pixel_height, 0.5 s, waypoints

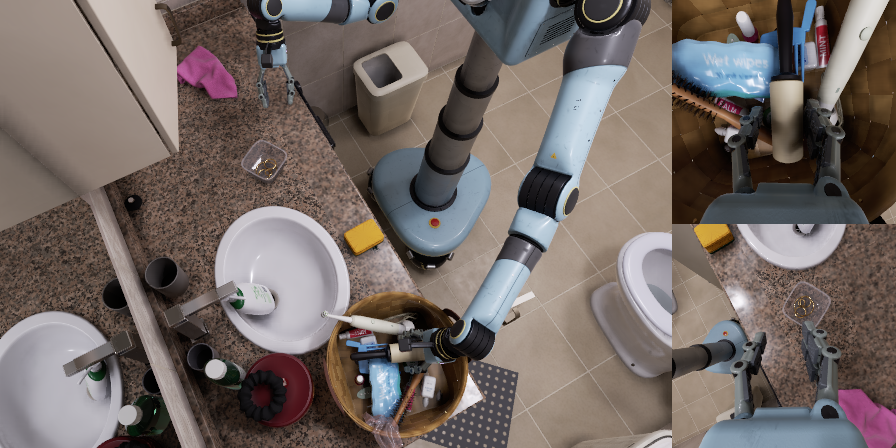R -157 1031 756, 4 86 -51, -100 1 -6, 47. L 156 1172 151, -42 91 -1, -2 0 100, 55. Camera 1234, -1 93 38, 100 1 0

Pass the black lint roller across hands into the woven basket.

R277100202 L413349129500500503521
